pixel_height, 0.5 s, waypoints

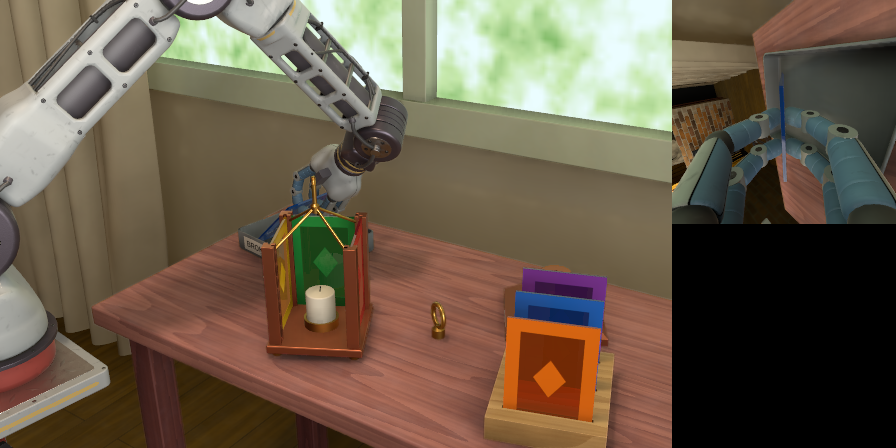R -72 560 1373, -49 68 54, 46 73 -50, 0, tips 18 -8 145, 18 7 146, -18 7 146, -18 -8 145. Base. Camera 658, -2 40 92, 100 4 0

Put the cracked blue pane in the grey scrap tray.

R310205092502500501501t500499500i500501500m500501500r500499500
